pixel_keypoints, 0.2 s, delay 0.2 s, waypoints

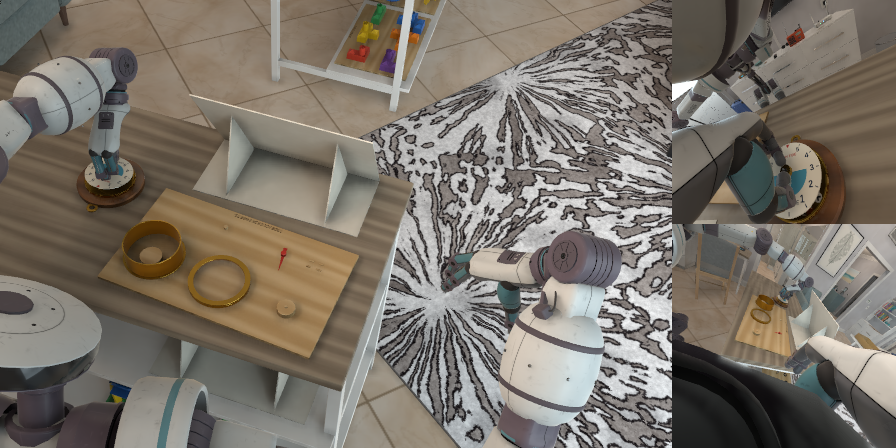R 263 146 1288, -7 64 76, -74 -55 40, 119, tips 21 -14 152, 30 130 154, 6 130 154. L -536 -124 1696, -5 68 73, -2 -73 68, 4, tips 25 -39 133, 27 -71 136, 9 -56 79. Base. Camera 2143, 6 -65 -76

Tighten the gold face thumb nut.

R658561501674654501612586501t500500500i500500500m500500500 L267365500278416502272429499t501502500i501499500m500500500 B500501500
